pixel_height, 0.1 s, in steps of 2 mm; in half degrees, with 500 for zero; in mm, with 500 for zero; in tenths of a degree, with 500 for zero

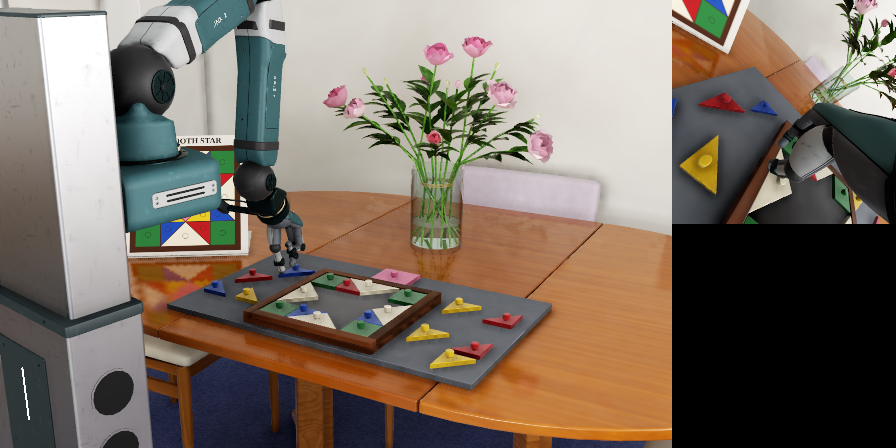R -103 554 1574, 3 100 4, 48 -5 88, 13, tips 15 27 124, 15 66 125, 7 44 74. Base. Camera 1338, 0 29 96, 100 1 0

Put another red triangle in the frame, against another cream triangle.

R269256392494469489501t500499500i500500500m500500500 B500500500
